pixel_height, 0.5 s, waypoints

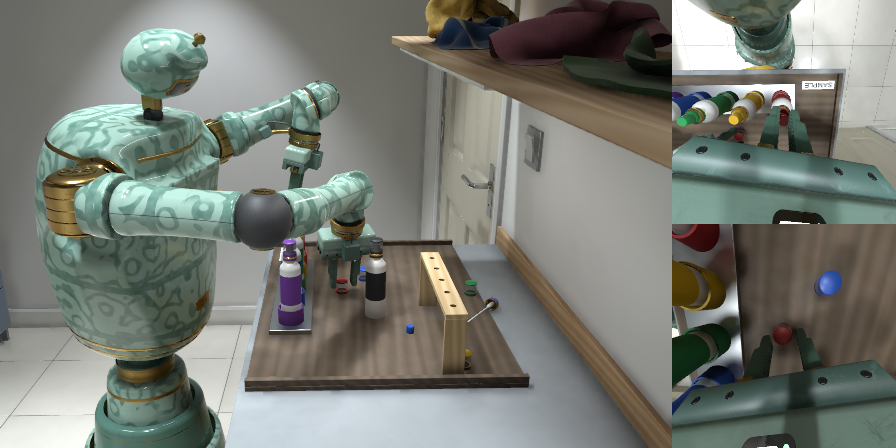R 13 531 1191, -6 98 20, 96 0 28, 34. L -96 385 1318, -20 98 4, 22 1 98, 13. Base. Camera 570, 0 32 95, 100 0 0

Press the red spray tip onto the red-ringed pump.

R342284027500500500500 L292204167500500500488 B500500500
